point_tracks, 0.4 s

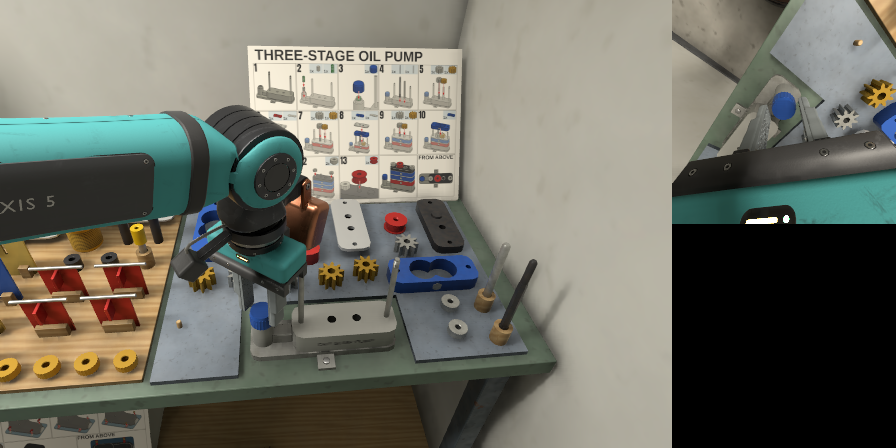R -98 109 565, -6 78 62, -86 -36 36, 38. Camera 512, 5 -78 -63
0: (254.7, 236.4, 0.490)
1: (278.2, 315.8, 0.555)
2: (242.7, 296.9, 0.576)

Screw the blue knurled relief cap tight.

0: (254.9, 236.8, 0.490)
1: (260.4, 318.7, 0.550)
2: (260.0, 294.6, 0.581)
